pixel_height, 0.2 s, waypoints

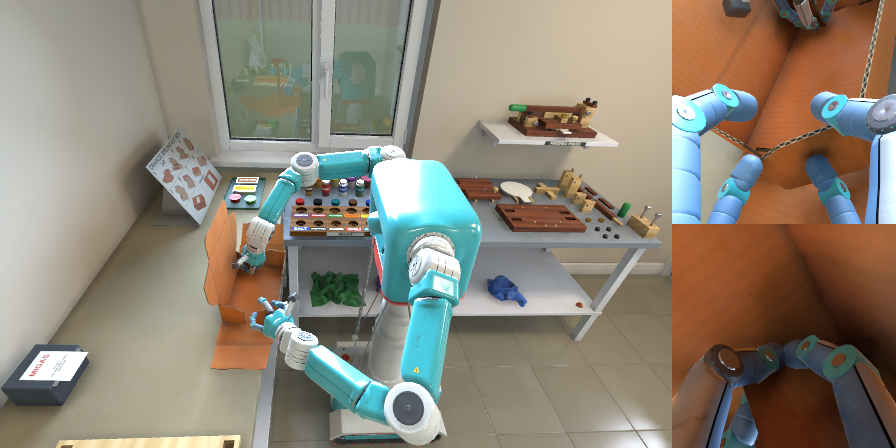R -261 860 919, -29 94 19, -20 -26 94, 1, tips 0 -6 123, 7 0 123, 0 8 121, -7 0 123. L -164 794 682, -56 26 79, 78 -16 60, 45, tips 0 29 123, 29 0 123, 0 -29 123, -28 0 123. Base. Camera 877, 3 58 81, 100 -5 0

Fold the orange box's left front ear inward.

R249270004500500498499t500519487i472500479m500477483r528500478 L259311071500500491501t500500500i500500500m500500500r500500500 B500500500
